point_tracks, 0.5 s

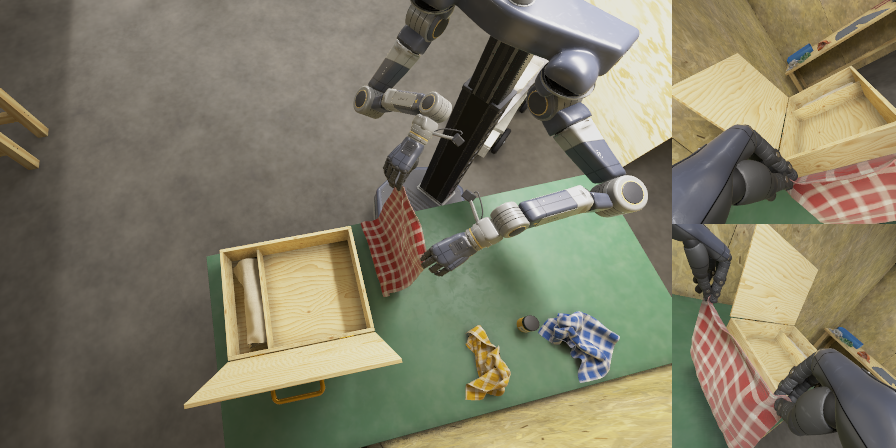R 192 -119 1090, -11 64 76, -63 55 -55, 0, tips 16 48 122, 21 57 126, 3 54 124, -12 47 120, -28 52 109. L 251 99 998, -30 42 86, 84 -31 45, 0, tips 13 -47 124, 22 -52 126, 4 -53 127, -12 -43 120, -28 -49 109. Base. Camera 2060, 0 -39 -92
0: (409.5, 152.0, 0.998)
1: (400.5, 181.7, 1.095)
2: (397.0, 185.0, 1.084)
3: (0.016, 0.048, 0.122)
4: (0.021, 0.057, 0.126)
5: (0.003, 0.054, 0.124)
6: (-0.012, 0.047, 0.120)
7: (-0.028, 0.052, 0.109)
10: (451.3, 242.7, 0.895)
11: (428.6, 257.5, 1.002)
12: (423.4, 260.1, 0.993)
13: (0.013, -0.047, 0.124)
14: (0.022, -0.052, 0.126)
15: (0.004, -0.053, 0.127)
16: (-0.012, -0.043, 0.120)
17: (-0.028, -0.049, 0.109)
base: (0.000, 0.000, 0.000)

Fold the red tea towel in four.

0: (418.8, 156.1, 1.029)
1: (409.8, 184.0, 1.127)
2: (406.4, 187.3, 1.117)
3: (0.019, 0.073, 0.107)
4: (0.020, 0.038, 0.117)
5: (0.004, 0.047, 0.120)
10: (459.8, 244.2, 0.926)
11: (437.7, 257.9, 1.034)
12: (432.6, 260.5, 1.026)
13: (0.019, -0.082, 0.106)
14: (0.018, -0.028, 0.115)
15: (0.005, -0.040, 0.120)
17: (-0.028, -0.050, 0.109)
